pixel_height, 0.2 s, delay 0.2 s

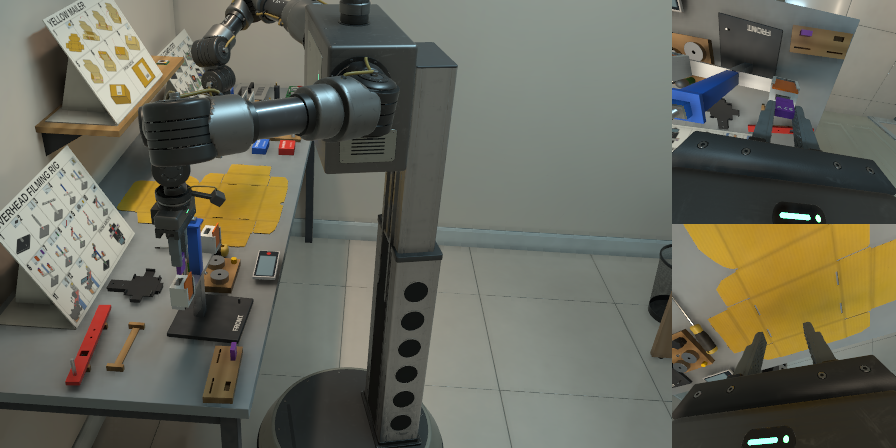R -304 815 1814, 0 100 0, 20 0 98, 53. L -292 760 1158, 0 100 0, -12 0 -99, 25. Base. Camera 1002, 2 50 86, 100 -4 0

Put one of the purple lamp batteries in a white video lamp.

R221149188 L178257239500500500475
